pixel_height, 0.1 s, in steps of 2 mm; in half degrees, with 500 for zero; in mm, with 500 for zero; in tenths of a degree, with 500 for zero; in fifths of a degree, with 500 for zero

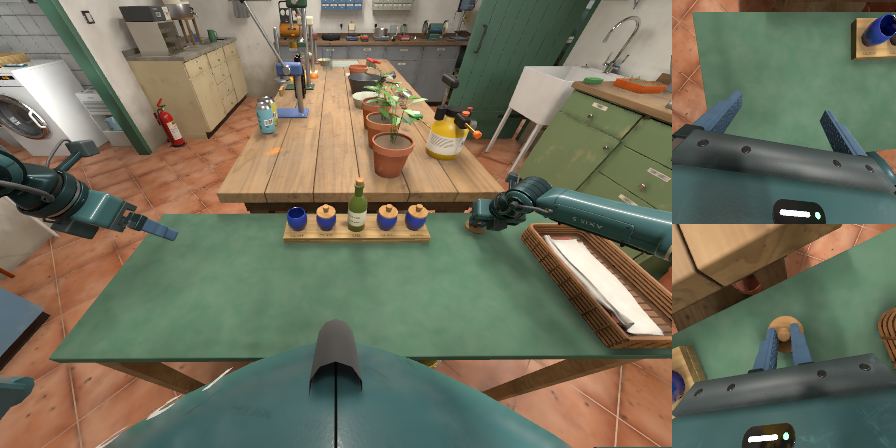R 423 469 476, 10 87 49, 98 0 -20, 18. L -375 315 304, 12 90 41, 96 0 -27, 110. Base. Head 0 45. Camera 1299, 0 71 71, 100 0 0

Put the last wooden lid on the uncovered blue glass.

R477222415500500500498 L139228492500499500501 B500500500 E501499
